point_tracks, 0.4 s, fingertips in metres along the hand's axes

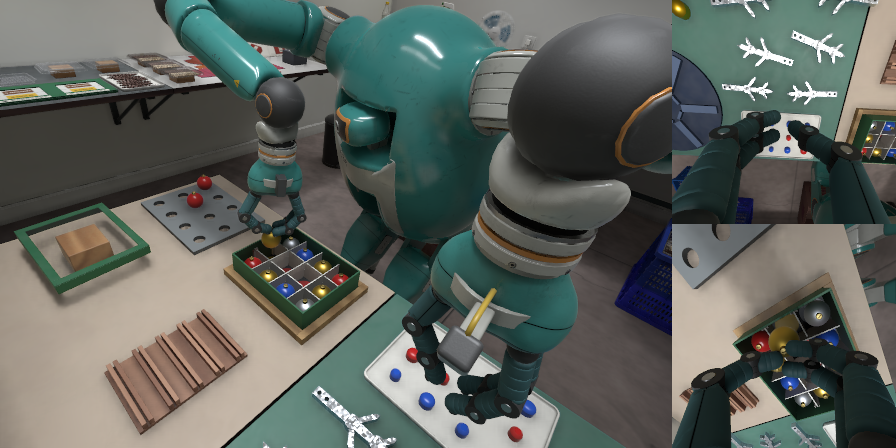R -118 16 637, -15 83 54, 93 -7 37, 0, tips 0 -10 130, 12 10 131, -12 5 130. L 99 134 297, -10 81 57, -74 -45 51, 7, tips 0 13 146, 12 -12 147, -12 -12 146. Base. Camera 478, 10 -81 -58
0: (275.0, 172.7, 0.573)
1: (265.7, 232.2, 0.634)
2: (276.5, 231.3, 0.641)
3 thumb: (0.000, -0.010, 0.130)
4 index: (0.012, 0.010, 0.131)
5 middle: (-0.012, 0.005, 0.130)
10: (501.9, 277.7, 0.228)
11: (435.7, 367.9, 0.304)
12: (464.6, 389.4, 0.290)
13 thumb: (0.000, 0.013, 0.146)
14 index: (0.012, -0.012, 0.147)
15 middle: (-0.012, -0.012, 0.146)
base: (0.000, 0.000, 0.000)

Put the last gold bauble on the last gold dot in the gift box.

0: (274.8, 189.1, 0.592)
1: (265.9, 245.4, 0.653)
2: (276.3, 244.5, 0.660)
3 thumb: (0.000, -0.007, 0.129)
4 index: (0.012, 0.007, 0.130)
5 middle: (-0.012, 0.005, 0.129)
10: (502.0, 277.7, 0.228)
11: (435.9, 368.0, 0.304)
12: (464.5, 389.3, 0.290)
